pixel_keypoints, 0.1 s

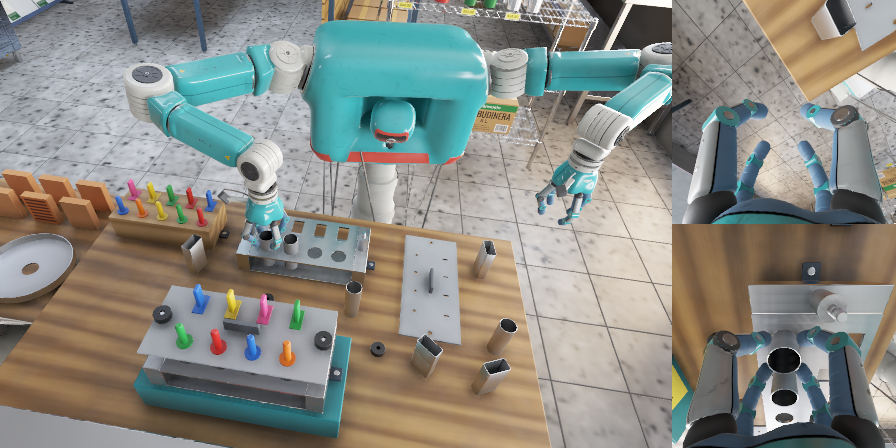R -158 31 982, -5 71 70, 80 -39 45, 40, tips 0 -27 122, 27 0 122, 0 27 122, -27 0 122. L 492 -31 956, -5 71 71, -100 -2 -6, 50, tips 0 32 123, 32 0 123, 0 -31 123, -32 0 123. Camera 810, 5 -71 -70

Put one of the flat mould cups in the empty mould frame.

R426446481416517480443499484t500498501i501500501m500502501r498500501 L742414500704477500732478500t500500500i500500501m500500501r500500501
